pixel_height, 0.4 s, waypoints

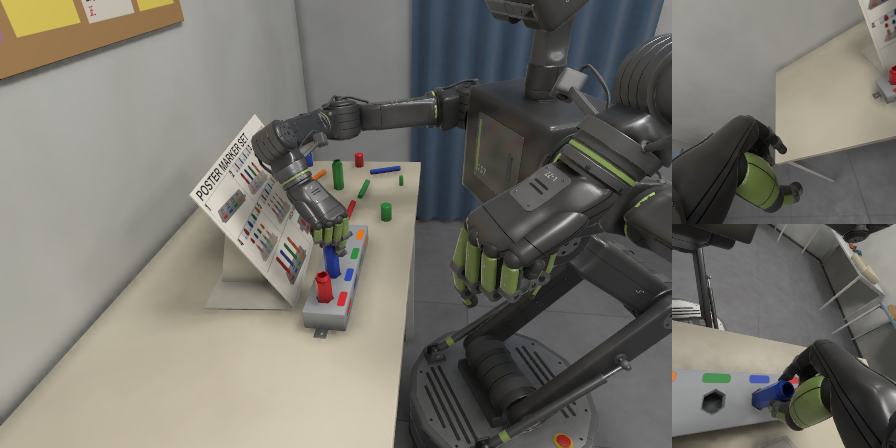R -50 486 696, -2 100 3, 76 3 -65, 12, tips 15 27 124, 15 63 126, 6 45 62, -10 43 56, -22 42 51. L 136 298 329, 0 100 1, 99 0 12, 26, tips 16 -18 124, 15 -76 125, 6 -44 74, -10 -40 66, -22 -39 60. Base. Camera 599, -4 53 85, 100 8 0

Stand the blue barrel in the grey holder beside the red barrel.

R331256085500500500488t501515496i502486496m500500501r500500500l500500500 L498290301t500500500i500500500m500500500r500500499l500500500 B500500500
